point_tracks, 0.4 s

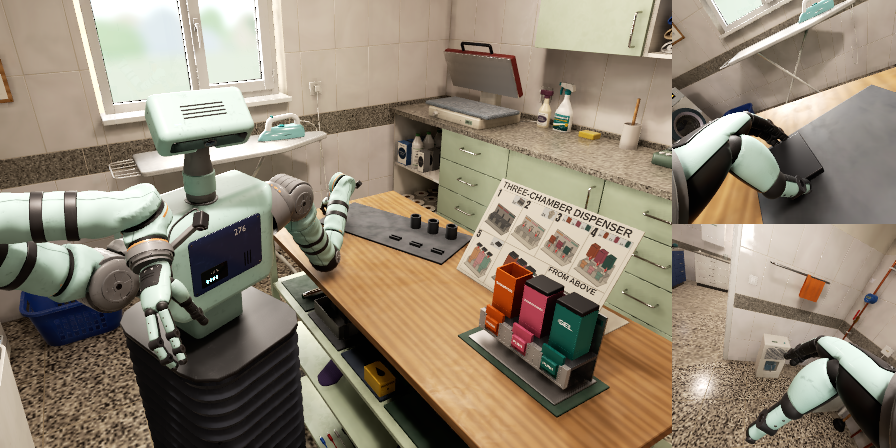R -201 158 665, 48 84 26, -6 33 -94, 81, tips 13 -10 103, 18 89 104, 3 90 105. L -2 -32 1786, 25 73 64, 77 25 -59, 52, tips 13 -9 105, 19 -72 105, 4 -73 105. Base. Camera 760, -3 -90 -43
0: (139.0, 266.4, 0.634)
1: (201.7, 318.2, 0.712)
2: (176.4, 358.6, 0.617)
3: (0.013, -0.010, 0.103)
4: (0.018, 0.089, 0.104)
5: (0.003, 0.090, 0.105)
10: (325.9, 189.3, 1.709)
11: (341.9, 216.7, 1.765)
12: (327.1, 212.1, 1.807)
13: (0.013, -0.009, 0.105)
14: (0.019, -0.072, 0.105)
15: (0.004, -0.073, 0.105)
base: (0.000, 0.000, 0.000)

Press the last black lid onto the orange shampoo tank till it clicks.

0: (139.1, 266.5, 0.633)
1: (201.9, 318.3, 0.712)
2: (176.5, 358.7, 0.617)
10: (326.0, 177.6, 1.690)
11: (340.6, 205.2, 1.750)
12: (328.7, 201.7, 1.783)
13: (0.017, -0.050, 0.091)
14: (0.017, -0.043, 0.099)
15: (0.004, -0.056, 0.102)
